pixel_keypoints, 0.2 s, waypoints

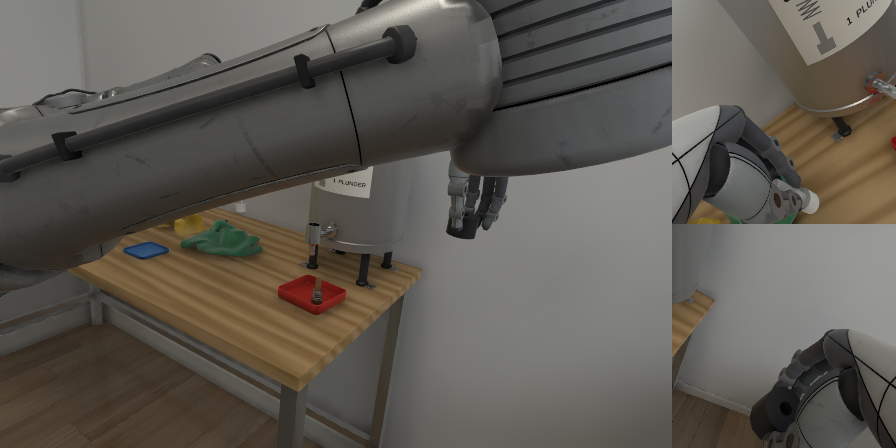R 199 -6 627, -11 95 29, 68 -14 72, 36, tips 15 26 134, 26 78 135, 7 77 135, -11 73 132. L -218 -80 922, -11 95 28, -52 19 -83, 4, tips 17 -40 135, 25 -59 135, 7 -61 136, -11 -54 132. Camera 1226, 10 -95 -29

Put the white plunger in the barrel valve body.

R642377500620495509632490491t498532489i498478494m499489497r500500500 L427361479422442484427441478t500494498i499502500m500504499r500500500
